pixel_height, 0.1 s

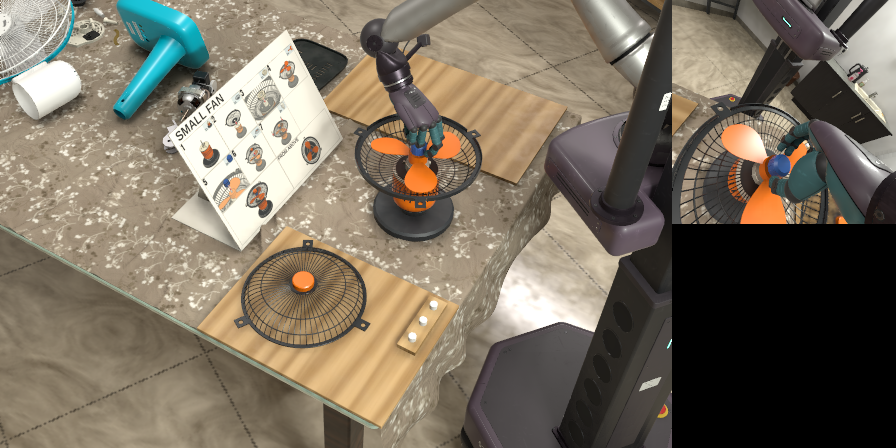R 167 1184 1313, -1 100 0, 69 1 -72, 38, tips 15 20 125, 24 73 125, 7 74 125, -10 40 66, -21 39 59. Base. Camera 1391, 0 74 68, 100 1 0

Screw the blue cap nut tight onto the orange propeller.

R418143206500442499499t500501500i500500500m500501500r500500499l500500500
